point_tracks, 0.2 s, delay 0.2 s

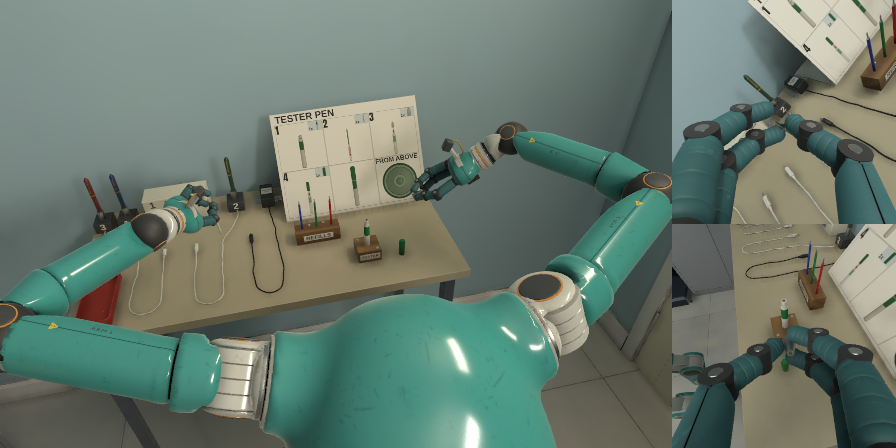R 200 -73 1157, -78 49 39, 0 -63 78, 1, tips 0 -8 146, 12 11 148, -12 8 146. L -295 -49 1131, 24 -28 93, 71 70 2, 4, tips 0 9 145, 12 -17 147, -12 -6 145. Base. Camera 863, -6 -78 -62
0: (464.3, 165.3, 1.110)
1: (420.1, 194.9, 1.148)
2: (418.9, 189.8, 1.165)
3: (0.000, -0.008, 0.146)
4: (0.012, 0.011, 0.148)
5: (-0.012, 0.008, 0.146)
10: (180.0, 215.6, 1.019)
11: (211.5, 205.6, 1.131)
12: (204.2, 198.4, 1.131)
13: (0.000, 0.009, 0.145)
14: (0.012, -0.017, 0.147)
15: (-0.012, -0.006, 0.145)
base: (0.000, 0.000, 0.000)

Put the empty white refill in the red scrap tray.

0: (464.2, 165.2, 1.109)
1: (420.0, 194.7, 1.149)
2: (418.8, 189.8, 1.164)
3: (0.000, -0.006, 0.145)
4: (0.012, 0.010, 0.147)
5: (-0.012, 0.006, 0.146)
10: (142.7, 230.9, 1.014)
11: (170.7, 215.9, 1.128)
12: (163.5, 210.5, 1.126)
13: (0.000, 0.007, 0.144)
14: (0.012, -0.017, 0.146)
15: (-0.012, -0.002, 0.143)
